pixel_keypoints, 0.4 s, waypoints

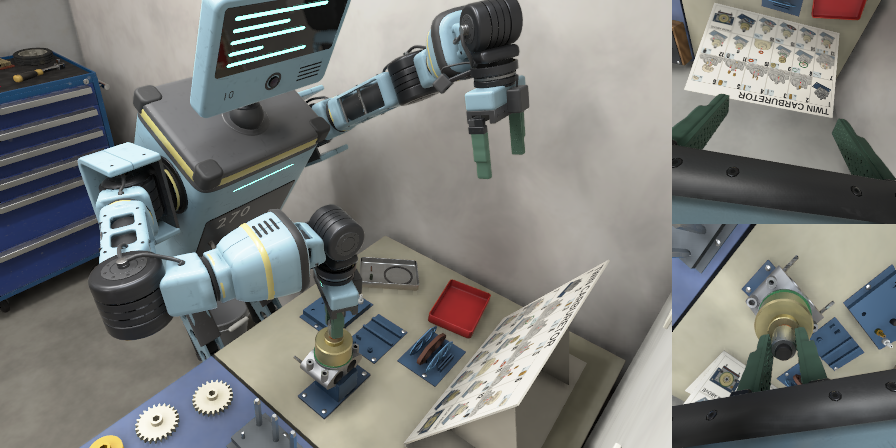R -3 185 897, -2 82 57, -31 -54 78, 24. L 271 -107 801, 21 91 37, 67 -41 62, 110. Base. Camera 833, 3 -82 -57

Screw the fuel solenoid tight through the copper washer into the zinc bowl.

R498573501498655511497642490 L657291500 B500500500
